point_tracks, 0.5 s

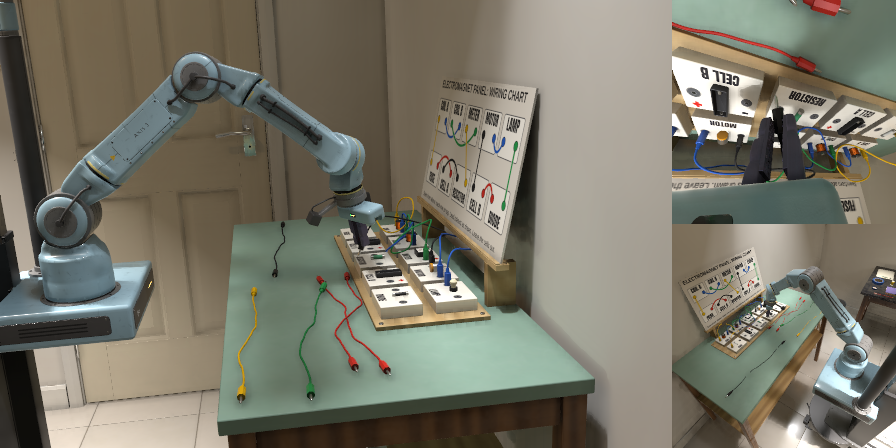R 50 32 1480, 22 90 38, -64 -17 75, 11. Base. Camera 1304, -6 -97 -25
0: (346.8, 186.6, 1.434)
1: (363.2, 238.9, 1.468)
2: (353.6, 236.3, 1.491)
base: (0.000, 0.000, 0.000)

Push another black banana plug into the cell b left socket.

0: (344.5, 200.9, 1.376)
1: (373.5, 242.4, 1.435)
2: (367.1, 240.6, 1.450)
